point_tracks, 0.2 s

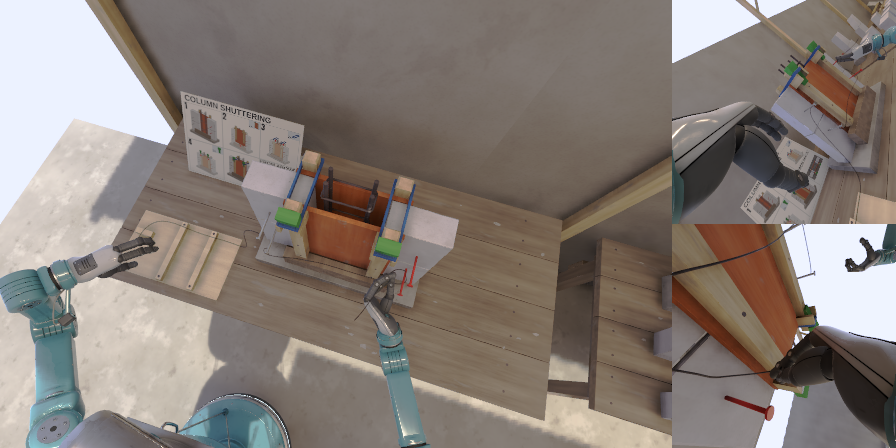R 139 131 892, 43 -88 -18, -90 -42 -12, 0, tips 14 48 124, 23 45 124, 5 49 127. L -464 76 860, 40 -7 91, -76 54 37, 66, tips 15 -6 125, 21 -87 126, 4 -87 126. Base. Camera 1203, 2 -36 -93
0: (369.2, 316.5, 0.913)
1: (394.5, 277.6, 0.893)
2: (387.4, 274.4, 0.890)
3: (0.014, 0.048, 0.124)
4: (0.023, 0.045, 0.124)
5: (0.005, 0.049, 0.127)
10: (89.4, 264.0, 0.750)
11: (130.9, 264.0, 0.876)
12: (150.9, 245.8, 0.844)
13: (0.015, -0.006, 0.125)
14: (0.021, -0.087, 0.126)
15: (0.004, -0.087, 0.126)
base: (0.000, 0.000, 0.000)

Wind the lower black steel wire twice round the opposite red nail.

0: (362.7, 316.7, 0.922)
1: (385.2, 277.9, 0.893)
2: (377.8, 274.9, 0.892)
3: (0.017, 0.067, 0.115)
4: (0.019, 0.034, 0.119)
5: (0.005, 0.040, 0.122)
10: (89.2, 264.0, 0.750)
11: (130.7, 264.0, 0.875)
12: (150.7, 245.8, 0.843)
13: (0.015, -0.005, 0.125)
15: (0.005, -0.087, 0.126)
